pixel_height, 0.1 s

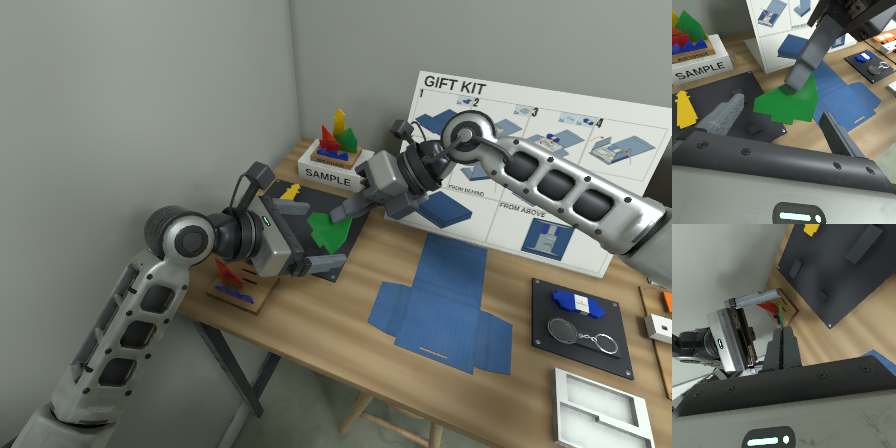R 8 357 360, -76 65 2, 60 68 43, 2. L -28 384 348, 70 52 49, 51 11 -85, 106. Base. Head 0 46. Camera 516, 0 72 69, 100 0 0

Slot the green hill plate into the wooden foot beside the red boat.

R342210167502498498498 L304236142500501499500 B500500500 E500500
